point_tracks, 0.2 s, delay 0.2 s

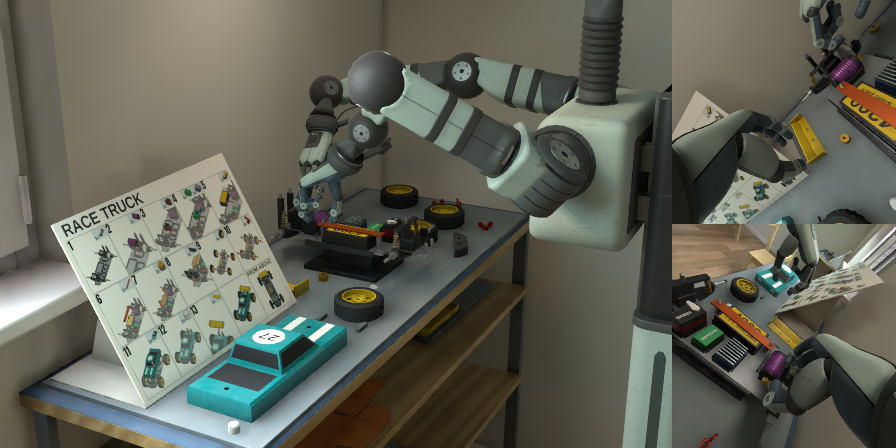R -18 -68 2007, 23 93 30, -52 38 -77, 15, tips 14 20 91, 14 59 91, 5 37 62, -8 34 55. L -27 -13 1816, 1 94 33, 91 13 -39, 30, tips 13 -19 104, 20 -61 105, 5 -62 105, -9 -34 55. Base. Camera 772, -1 -94 -35
0: (311.7, 131.9, 1.971)
1: (330.5, 185.9, 2.020)
2: (321.3, 192.1, 1.993)
3: (0.014, 0.020, 0.091)
4: (0.014, 0.059, 0.091)
5: (0.005, 0.037, 0.062)
6: (-0.008, 0.034, 0.055)
10: (319.3, 151.6, 1.776)
11: (332.8, 217.4, 1.806)
12: (307.7, 213.8, 1.826)
13: (0.013, -0.019, 0.104)
14: (0.020, -0.061, 0.105)
15: (0.005, -0.062, 0.105)
16: (-0.009, -0.034, 0.055)
base: (0.000, 0.000, 0.000)

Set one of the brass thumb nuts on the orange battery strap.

0: (311.6, 131.8, 1.970)
1: (330.5, 185.9, 2.020)
2: (321.3, 192.1, 1.993)
3: (0.014, 0.019, 0.091)
6: (-0.008, 0.033, 0.055)
10: (321.5, 179.7, 1.845)
11: (335.3, 242.3, 1.878)
12: (308.9, 239.3, 1.893)
13: (0.013, -0.017, 0.105)
14: (0.020, -0.062, 0.105)
15: (0.005, -0.062, 0.106)
